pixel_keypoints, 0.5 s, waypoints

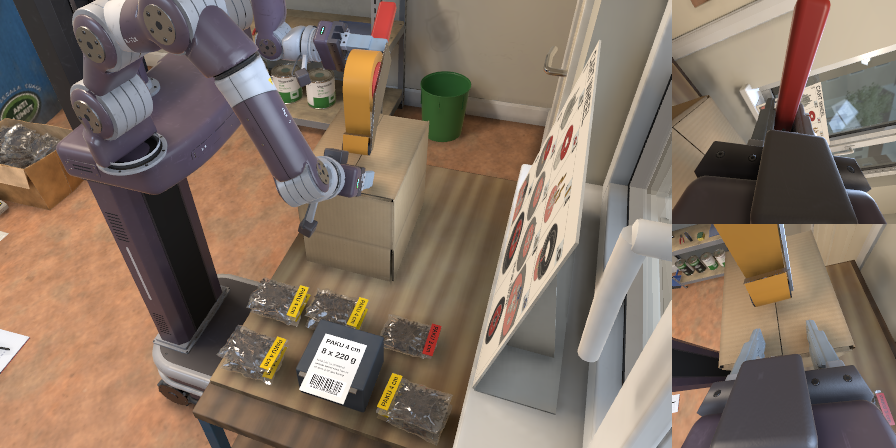R 27 -89 1017, 34 -12 93, 93 22 -31, 60. L 86 -326 1060, 94 19 -28, -21 -32 -92, 26. Base. Camera 896, -6 -72 -69

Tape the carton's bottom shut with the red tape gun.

R490431503493421503534434503 L490247519545251522548267513 B500500500
